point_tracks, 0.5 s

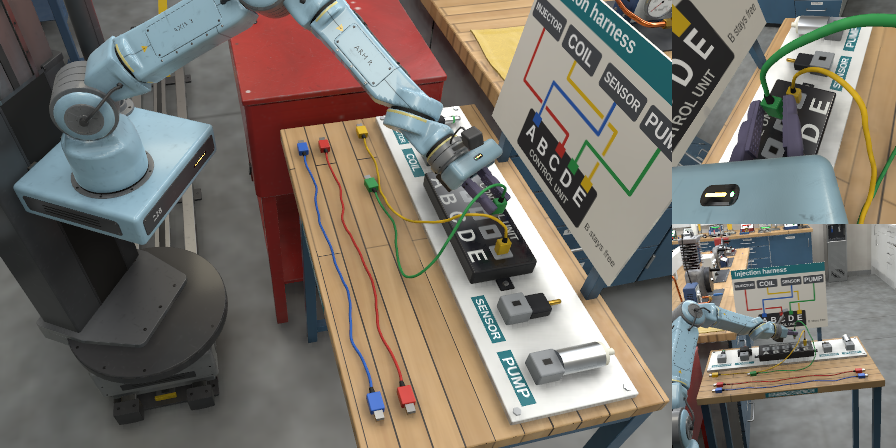R 244 -32 892, 61 77 -21, -76 48 -44, 23. Base. Camera 744, 1 -68 -73
0: (440.4, 146.7, 0.918)
1: (498.3, 196.7, 0.902)
2: (480.9, 209.3, 0.883)
base: (0.000, 0.000, 0.000)

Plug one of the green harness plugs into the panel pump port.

0: (454.3, 136.5, 0.829)
1: (514.6, 194.6, 0.805)
2: (505.6, 201.1, 0.796)
